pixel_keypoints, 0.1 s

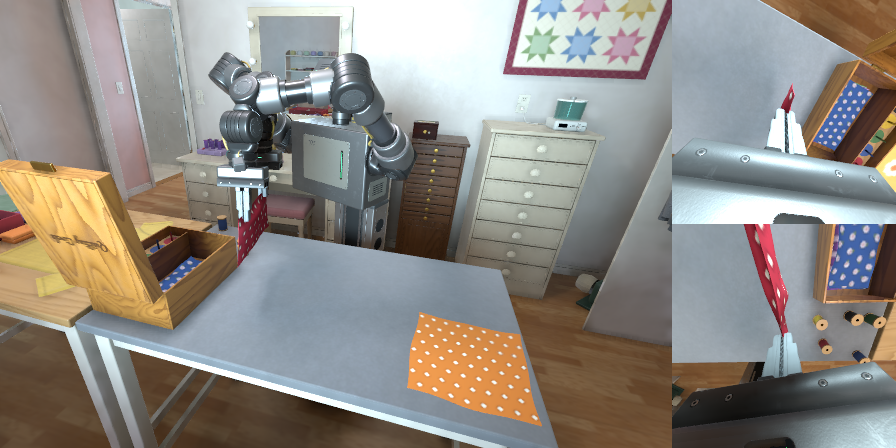R -212 -93 967, -3 92 40, -100 -6 4, 2. L -223 -20 811, -4 96 27, -100 -5 5, 2. Base. Camera 590, 3 -91 -42

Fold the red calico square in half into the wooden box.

R424389500429451500425451500 L407413500406486500412487500 B500500452
